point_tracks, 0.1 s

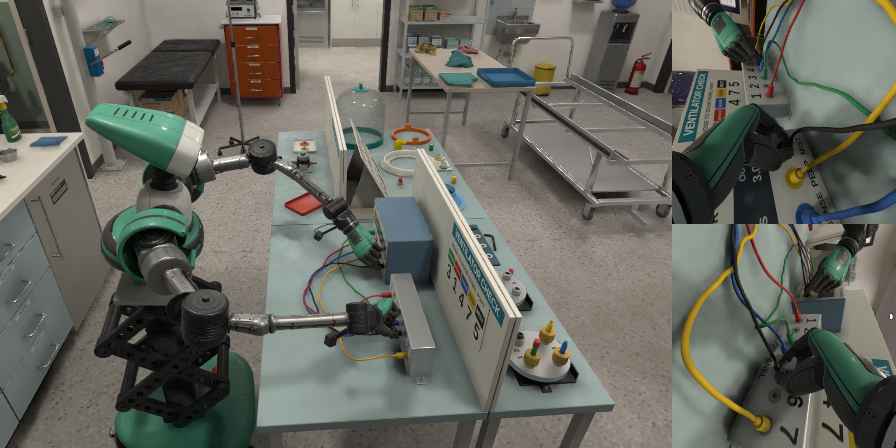R 153 284 1231, 64 62 46, -8 -54 84, 1, tips 14 37 123, 16 60 125, 7 45 62, -10 43 56, -22 42 51. L 131 127 1480, 66 58 49, -15 -53 83, 0, tips 15 -37 124, 16 -61 126, 7 -45 63, -10 -43 55, -22 -42 51. Base. Camera 953, 1 -85 -53
0: (365.5, 306.5, 1.175)
1: (393.9, 333.8, 1.222)
2: (392.5, 327.9, 1.239)
3: (0.014, 0.037, 0.123)
4: (0.016, 0.060, 0.125)
5: (0.007, 0.045, 0.062)
6: (-0.010, 0.043, 0.056)
7: (-0.022, 0.042, 0.051)
10: (352.0, 242.2, 1.422)
11: (375.6, 261.3, 1.489)
12: (377.0, 265.2, 1.472)
13: (0.015, -0.037, 0.124)
14: (0.016, -0.061, 0.126)
15: (0.007, -0.045, 0.063)
16: (-0.010, -0.043, 0.055)
17: (-0.022, -0.042, 0.051)
base: (0.000, 0.000, 0.000)

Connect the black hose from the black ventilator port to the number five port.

0: (365.0, 306.3, 1.175)
1: (393.4, 333.5, 1.222)
2: (392.0, 327.9, 1.239)
3: (0.015, 0.036, 0.123)
6: (-0.010, 0.044, 0.055)
7: (-0.021, 0.041, 0.051)
10: (351.7, 241.9, 1.422)
11: (375.2, 261.0, 1.489)
12: (376.7, 264.9, 1.472)
13: (0.015, -0.036, 0.124)
17: (-0.021, -0.042, 0.051)
